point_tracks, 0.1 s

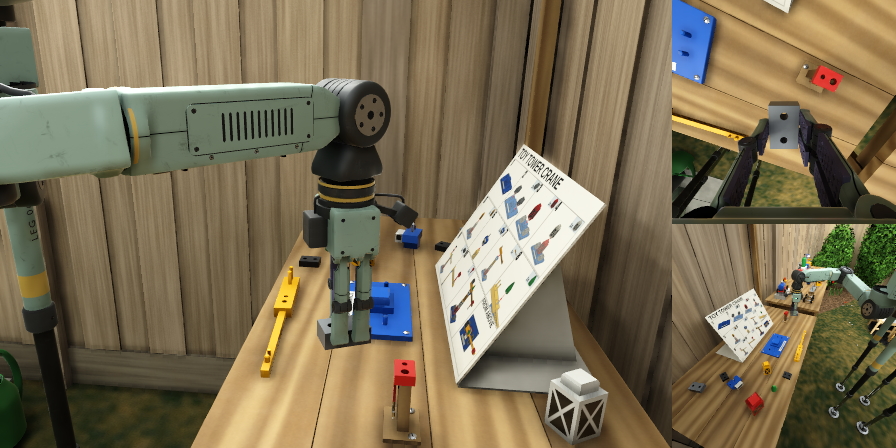R 10 114 642, -1 95 31, 29 30 -91, 35. Base. Camera 1173, 1 -95 -31
0: (344.8, 223.0, 0.605)
1: (336.2, 307.3, 0.667)
2: (350.3, 328.4, 0.617)
base: (0.000, 0.000, 0.000)

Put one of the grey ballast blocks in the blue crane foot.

0: (353.3, 215.7, 0.642)
1: (346.5, 297.0, 0.702)
2: (356.0, 314.5, 0.656)
